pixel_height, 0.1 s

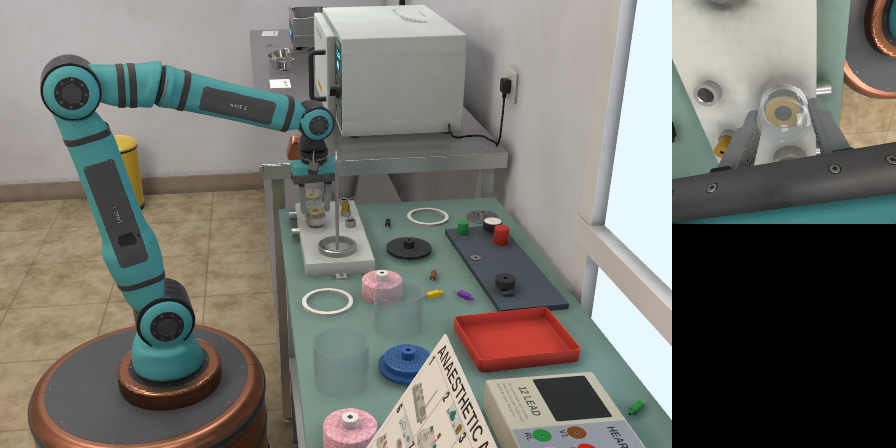R -60 764 1794, 0 100 0, -97 0 -24, 49. Base. Camera 849, 0 41 91, 100 1 0

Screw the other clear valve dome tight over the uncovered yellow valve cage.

R314208079500500500497 B500500500
